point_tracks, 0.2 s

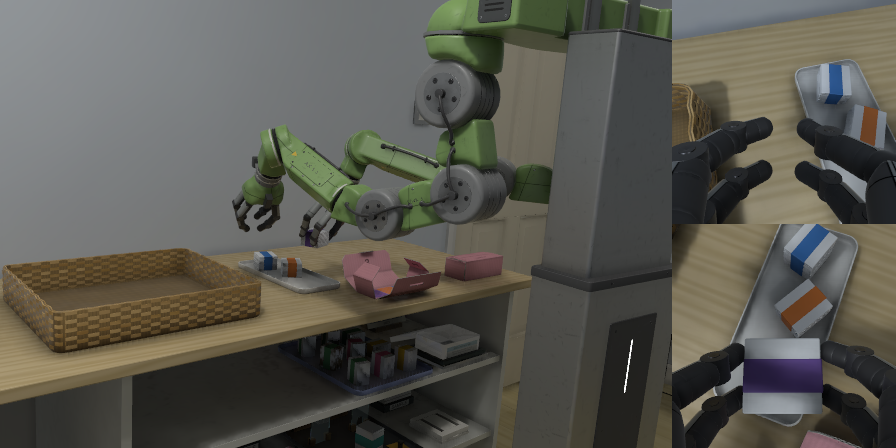R -49 26 1609, -45 81 37, 48 -13 87, 52, tips 18 -35 146, 18 34 146, -18 33 146, -18 -35 146. L -201 -7 1553, -31 63 71, 91 -2 42, 17, tips 18 17 147, 18 -16 147, -18 -16 147, -18 17 146. Base. Camera 1242, 6 -98 -18
0: (337.2, 193.5, 1.564)
1: (307.7, 235.5, 1.577)
2: (322.6, 231.5, 1.640)
3: (0.018, -0.035, 0.146)
4: (0.018, 0.034, 0.146)
5: (-0.018, 0.033, 0.146)
6: (-0.018, -0.035, 0.146)
10: (263.1, 186.4, 1.468)
11: (258.7, 219.8, 1.561)
12: (243.9, 220.1, 1.546)
13: (0.018, 0.017, 0.147)
14: (0.018, -0.016, 0.147)
15: (-0.018, -0.016, 0.147)
16: (-0.018, 0.017, 0.146)
base: (0.000, 0.000, 0.000)

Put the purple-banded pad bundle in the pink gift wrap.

0: (352.8, 191.9, 1.580)
1: (325.8, 235.2, 1.574)
2: (330.6, 230.3, 1.640)
3: (0.018, -0.033, 0.146)
4: (0.018, 0.031, 0.146)
5: (-0.018, 0.031, 0.146)
6: (-0.018, -0.031, 0.146)
10: (263.3, 186.4, 1.469)
11: (258.8, 219.7, 1.562)
12: (244.0, 220.0, 1.546)
13: (0.018, 0.016, 0.147)
14: (0.018, -0.017, 0.147)
15: (-0.018, -0.017, 0.146)
16: (-0.018, 0.017, 0.147)
